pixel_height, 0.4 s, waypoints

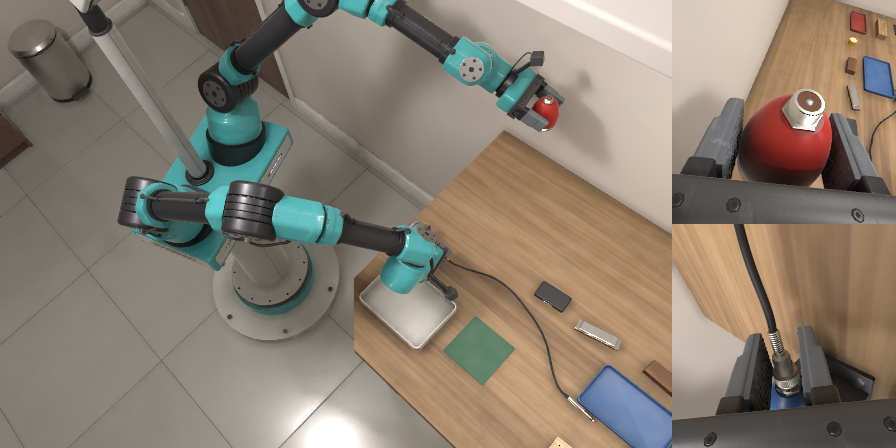R 44 1335 611, 48 71 51, -52 71 -49, 24. L 295 1068 810, 75 35 -56, -60 1 -80, 60. Camera 1396, -14 87 47, 99 16 0

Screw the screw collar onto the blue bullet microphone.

R440253062524500475500 L547112328500500500490
